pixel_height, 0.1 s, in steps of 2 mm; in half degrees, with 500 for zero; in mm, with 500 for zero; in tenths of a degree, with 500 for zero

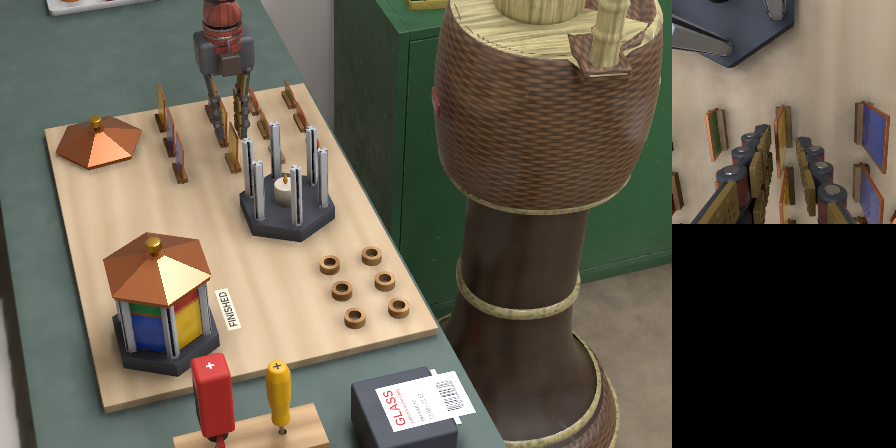R -183 1107 1573, 0 100 0, -95 0 -30, 22. Base. Camera 2111, 0 65 76, 100 0 0

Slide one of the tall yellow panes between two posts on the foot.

R229130496500500500500 B500500500
